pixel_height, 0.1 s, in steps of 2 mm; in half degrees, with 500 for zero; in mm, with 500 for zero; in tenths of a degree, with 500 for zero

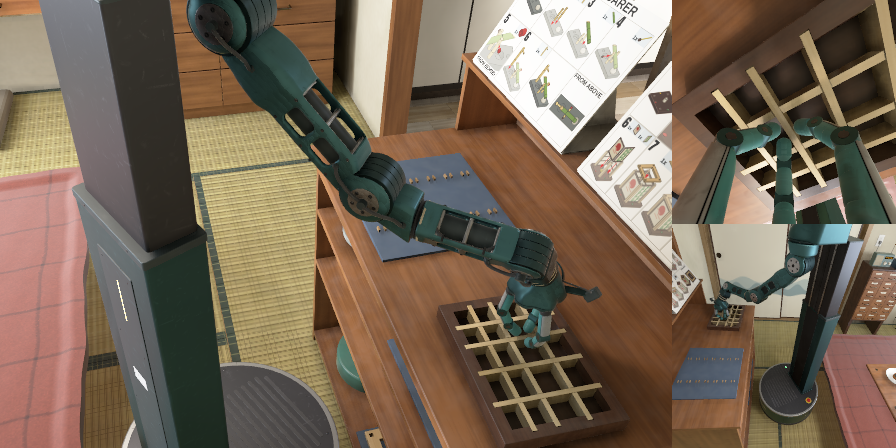R 382 920 813, 2 100 -1, -72 1 -70, 16, tips 0 -14 152, 19 11 152, -11 6 151. Base. Camera 1724, 3 64 77, 100 -4 0

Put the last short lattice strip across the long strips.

R526322413500500500524t500487500i509506500m489506501 B500500500
